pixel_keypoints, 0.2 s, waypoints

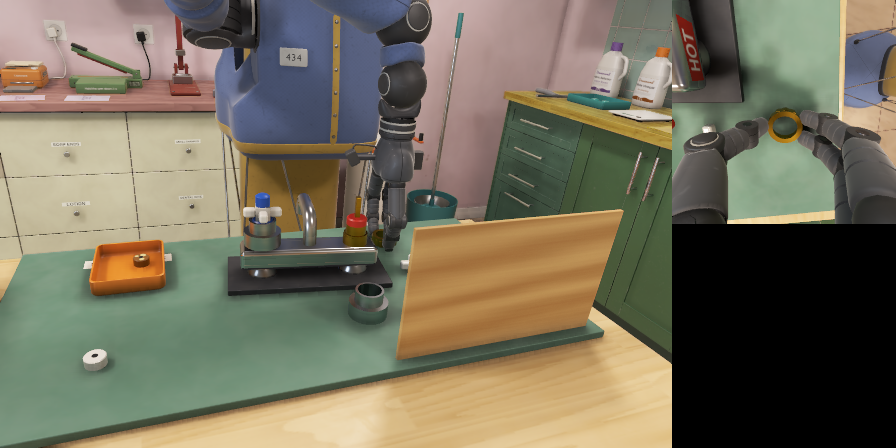R 90 14 896, -6 91 41, -13 -42 90, 39, tips 0 -31 176, 15 30 178, -15 30 178. Base. Camera 410, 6 -91 -41

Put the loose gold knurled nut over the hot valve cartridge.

R556412496551512504546498489t500520493i500485495m500486495 B500500500
